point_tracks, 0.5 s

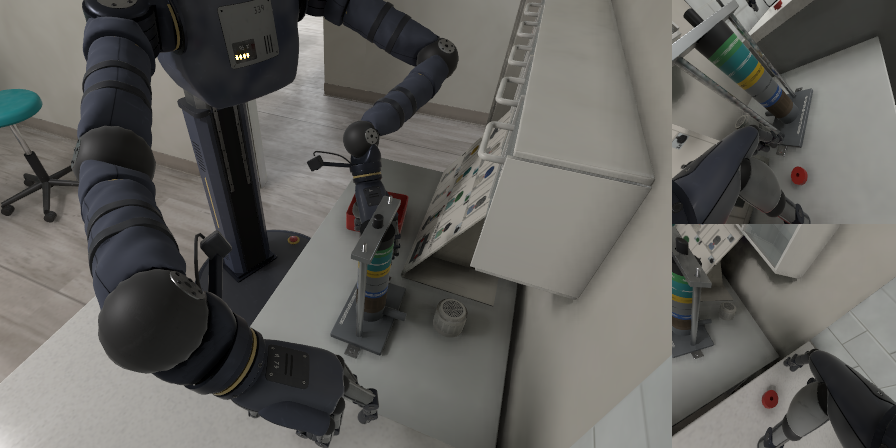R -29 201 438, 0 73 68, 100 -1 2, 96, tips 15 -12 123, 23 106 124, 6 106 125, -10 40 66, -21 39 60. L 66 44 858, 0 74 67, -28 -65 71, 96, tips 15 12 123, 21 -105 125, 4 -106 125, -13 -106 122, -28 -102 103. Camera 661, 0 -74 -68
0: (303.5, 350.1, 0.357)
1: (255.9, 408.0, 0.437)
2: (361.8, 405.6, 0.439)
3: (0.015, -0.012, 0.123)
4: (0.023, 0.106, 0.124)
5: (0.006, 0.106, 0.125)
6: (-0.010, 0.040, 0.066)
7: (-0.021, 0.039, 0.060)
10: (368.8, 200.0, 0.777)
11: (357.1, 225.8, 0.899)
12: (375.3, 262.9, 0.817)
13: (0.015, 0.012, 0.123)
14: (0.021, -0.105, 0.125)
15: (0.004, -0.106, 0.125)
16: (-0.013, -0.106, 0.122)
17: (-0.028, -0.102, 0.103)

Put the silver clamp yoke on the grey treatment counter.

0: (312.2, 326.2, 0.368)
1: (273.9, 385.2, 0.450)
2: (358.2, 386.4, 0.449)
3: (0.015, 0.005, 0.124)
4: (0.024, 0.093, 0.125)
5: (0.006, 0.093, 0.125)
7: (-0.021, 0.039, 0.059)
10: (366.0, 189.6, 0.759)
11: (358.4, 220.8, 0.873)
12: (372.5, 250.7, 0.805)
13: (0.015, -0.005, 0.124)
14: (0.021, -0.092, 0.125)
15: (0.004, -0.094, 0.125)
16: (-0.013, -0.094, 0.122)
17: (-0.028, -0.096, 0.107)
